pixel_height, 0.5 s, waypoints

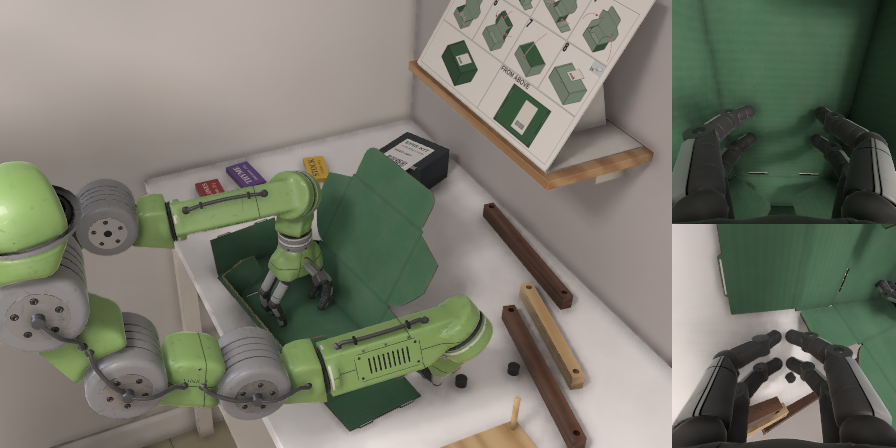R 152 1090 1100, -10 81 59, -58 -52 62, 3, tips 19 -10 146, 18 10 147, -18 9 147, -18 -10 147. L -72 1108 1249, 0 100 1, -84 0 -54, 66, tips 19 41 147, 18 -40 147, -18 -42 147, -18 41 147. Base. Camera 1125, 0 59 81, 100 0 0

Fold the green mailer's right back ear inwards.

R402340034517495510501t500500500i500503500m500500500r500501500 L296312002499500500509t501500500i500492501m500500500r500497502 B500500499
